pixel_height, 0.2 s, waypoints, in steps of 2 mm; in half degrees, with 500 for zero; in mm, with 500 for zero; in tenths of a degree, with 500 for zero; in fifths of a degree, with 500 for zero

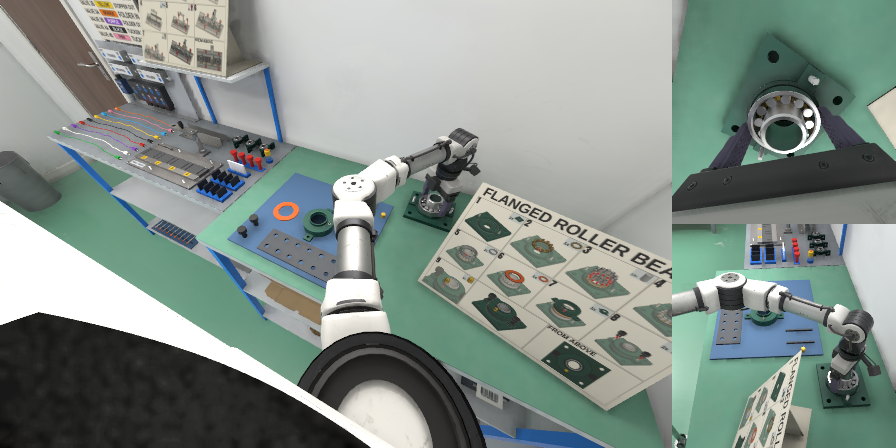R 336 547 554, 0 100 0, 32 0 -95, 91. Base. Head 26 50. Camera 1439, 0 77 64, 100 0 0

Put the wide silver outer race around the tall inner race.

R432203446500500500492 B500500500 E499500
